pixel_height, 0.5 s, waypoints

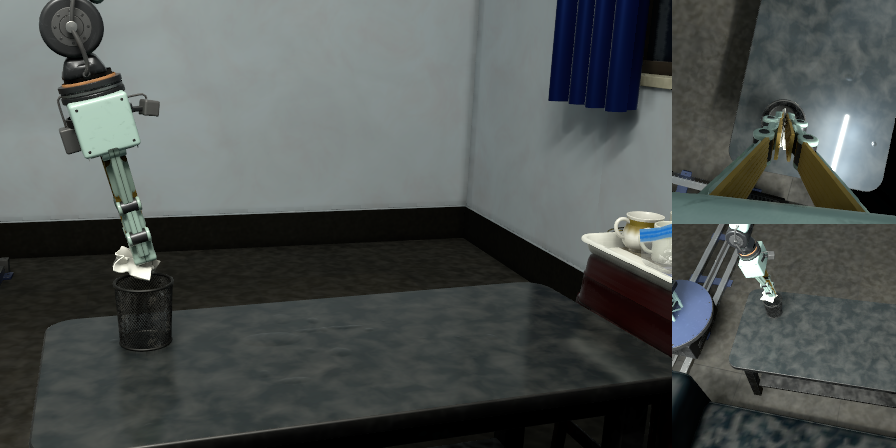R -291 335 1147, 22 97 9, 37 0 -93, 5. Camera 489, 1 25 97, 100 -2 0

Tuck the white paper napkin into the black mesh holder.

R145296074500500500501
